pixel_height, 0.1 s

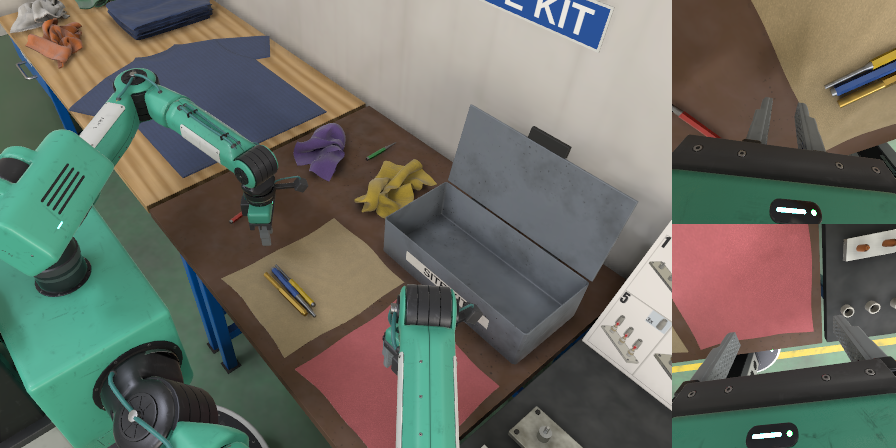R 113 857 463, 0 100 0, 62 0 -78, 110. L -180 957 905, 1 100 1, -1 1 -100, 27. Base. Camera 1012, -1 71 70, 100 2 0

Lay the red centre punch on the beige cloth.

R413384155500500500500 L261227055500481500503 B500500500
